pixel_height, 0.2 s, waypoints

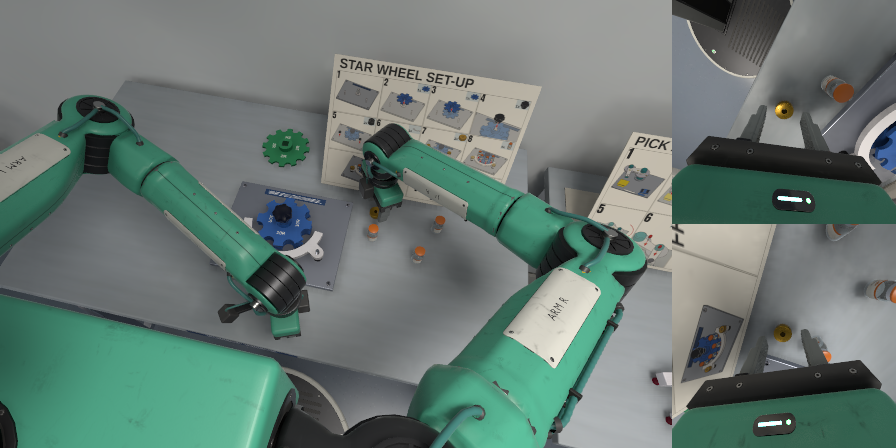R 100 783 468, 1 100 0, 35 0 -94, 50. L -89 788 211, -1 100 1, -16 -1 99, 51. Base. Camera 825, 1 88 47, 100 -1 0

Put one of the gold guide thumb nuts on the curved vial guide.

R377205042 L289320011 B500501500
